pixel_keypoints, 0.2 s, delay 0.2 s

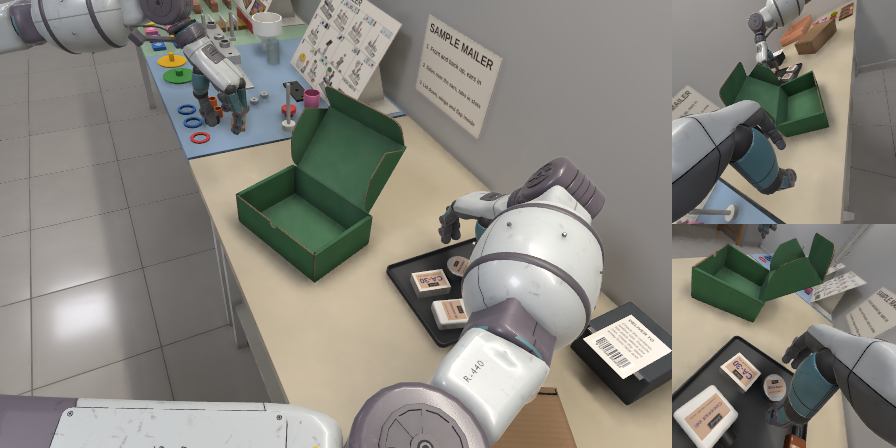R 245 53 882, -1 72 70, -44 -63 64, 82, tips 21 7 153, 30 109 154, 6 110 154. L -241 -218 1012, -5 74 68, -91 -31 27, 23, tips 21 -28 153, 22 -88 155, 9 -54 92. Base. Camera 690, 6 -73 -68

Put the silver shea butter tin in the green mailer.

R641477510643573512612521507t500503500i500496500m500496500 L381268500378343501397352499t500500500i500500500m500500500 B500500500
